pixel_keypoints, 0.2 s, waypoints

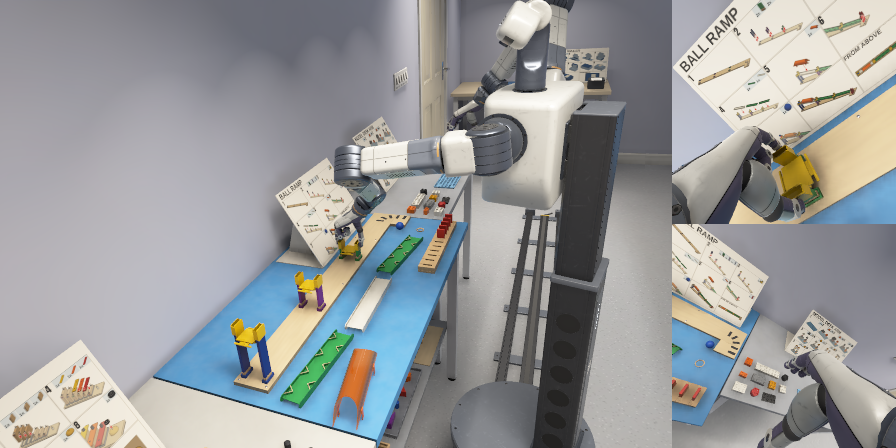R 486 -337 1838, 9 90 42, -81 -18 56, 96, tips 15 -12 123, 21 106 124, 4 106 125, -13 107 122, -28 104 102. L 46 63 1688, 10 91 41, 91 8 -41, 47, tips 15 -5 124, 15 -89 126, 6 -45 62, -10 -43 56, -22 -42 51. Base. Camera 842, -9 -90 -42

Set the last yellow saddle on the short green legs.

L509481501519529503506526499t501484499i501516500m500500500r500500500l500500500 B500500500
